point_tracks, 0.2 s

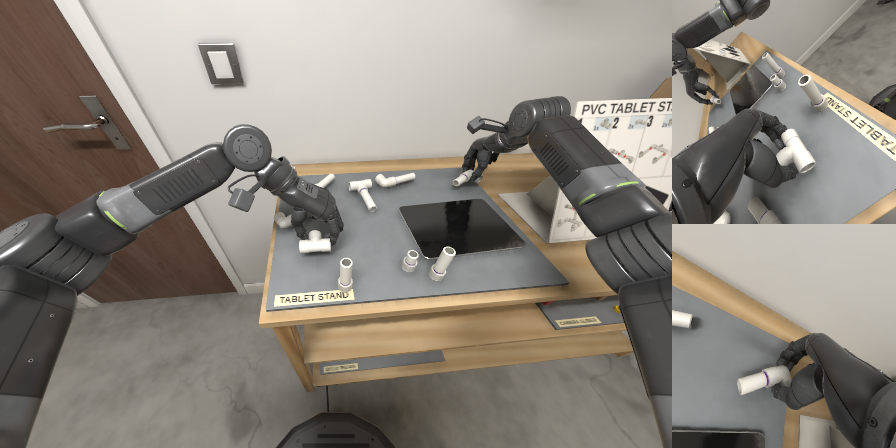R 396 -148 656, 0 71 71, 12 -70 70, 27, tips 15 27 124, 24 68 125, 6 69 125, -10 41 57, -21 41 52. L -39 30 481, 0 71 71, -100 -4 4, 33, tips 15 -21 124, 25 -72 126, 6 -65 124, -10 -41 58, -21 -40 53. Base. Head 0 35. Camera 409, 0 -71 -71
0: (490.4, 131.8, 0.571)
1: (472.6, 177.0, 0.640)
2: (467.8, 168.3, 0.672)
3: (0.015, 0.027, 0.124)
4: (0.024, 0.068, 0.125)
5: (0.006, 0.069, 0.125)
6: (-0.010, 0.041, 0.057)
7: (-0.021, 0.041, 0.052)
10: (313.2, 192.0, 0.396)
11: (304.9, 236.4, 0.482)
12: (329.2, 237.5, 0.480)
13: (0.015, -0.021, 0.124)
14: (0.025, -0.072, 0.126)
15: (0.006, -0.065, 0.124)
16: (-0.010, -0.041, 0.058)
17: (-0.021, -0.040, 0.053)
base: (0.000, 0.000, 0.000)
head: (0.000, 0.610)

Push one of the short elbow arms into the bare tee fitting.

0: (494.7, 122.8, 0.556)
1: (475.2, 168.7, 0.629)
2: (471.7, 162.9, 0.652)
3: (0.016, 0.047, 0.117)
4: (0.023, 0.057, 0.122)
5: (0.006, 0.058, 0.121)
6: (-0.011, 0.042, 0.056)
7: (-0.021, 0.041, 0.051)
10: (312.2, 181.6, 0.381)
11: (307.1, 229.6, 0.467)
12: (325.6, 230.3, 0.465)
13: (0.017, -0.026, 0.124)
14: (0.024, -0.067, 0.125)
15: (0.006, -0.066, 0.124)
16: (-0.010, -0.042, 0.058)
head: (-0.002, 0.611)
